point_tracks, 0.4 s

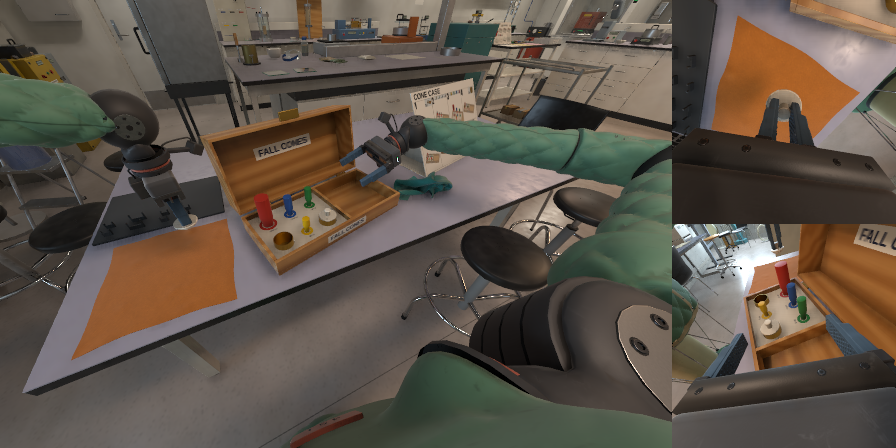R 51 -150 631, -84 54 -5, -43 -62 66, 110. L -344 -16 505, -1 73 69, 63 54 -56, 16. Base. Head -29 43. Camera 464, 0 -73 -68
0: (388.4, 147.5, 0.636)
1: (365.0, 181.2, 0.588)
2: (342.5, 159.9, 0.673)
10: (153.3, 168.5, 0.423)
11: (184.4, 220.2, 0.496)
12: (180.5, 211.9, 0.515)
base: (0.000, 0.000, 0.000)
head: (-0.501, 0.744)

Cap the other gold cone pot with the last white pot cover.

0: (388.3, 147.6, 0.636)
1: (364.9, 181.2, 0.588)
2: (342.5, 160.0, 0.674)
10: (195.7, 177.7, 0.403)
11: (221.3, 229.4, 0.477)
12: (216.7, 222.2, 0.493)
